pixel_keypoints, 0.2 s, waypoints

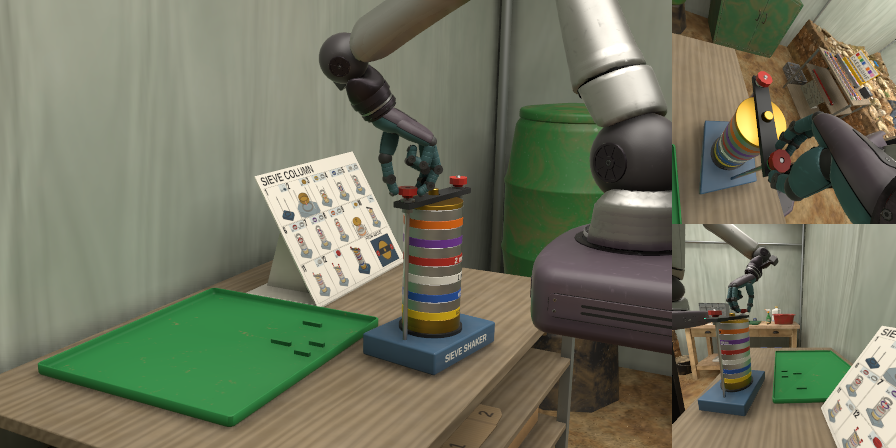R 117 -60 1335, -1 97 23, 97 -5 26, 28, tips 16 25 124, 24 69 125, 5 67 126, -10 43 56, -22 42 51. Base. Camera 551, 0 -97 -23

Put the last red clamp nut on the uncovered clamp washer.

R571334500560448487579440512t500496500i500504500m501507499r500499504l500499503 B500500500
